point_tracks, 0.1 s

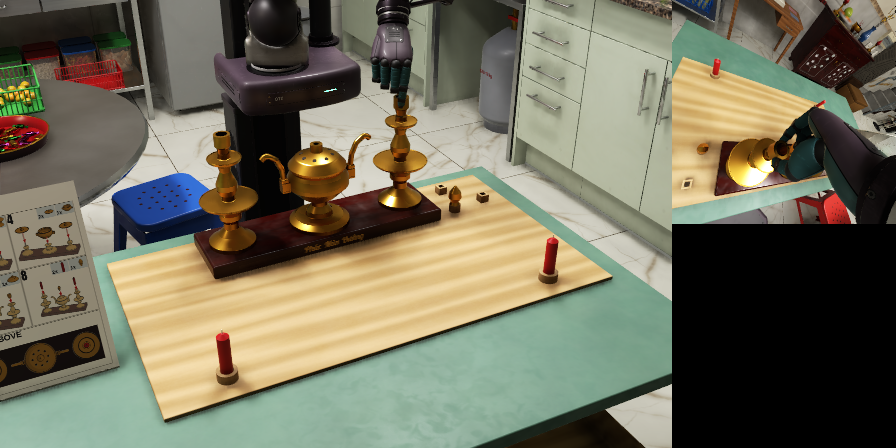R 124 -242 1499, 3 87 50, -6 50 -86, 14, tips 15 26 125, 16 64 125, 6 45 69, -10 42 61, -21 40 56. Base. Camera 809, -3 -86 -50
0: (400.5, 35.0, 1.439)
1: (399.6, 93.6, 1.514)
2: (399.8, 99.9, 1.484)
3: (0.015, 0.026, 0.125)
4: (0.016, 0.064, 0.125)
5: (0.006, 0.045, 0.069)
6: (-0.010, 0.042, 0.061)
7: (-0.021, 0.040, 0.056)
base: (0.000, 0.000, 0.000)

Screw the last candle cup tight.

0: (400.9, 34.8, 1.439)
1: (399.9, 93.0, 1.515)
2: (400.2, 100.0, 1.483)
3: (0.016, 0.023, 0.124)
4: (0.014, 0.069, 0.125)
7: (-0.021, 0.041, 0.056)
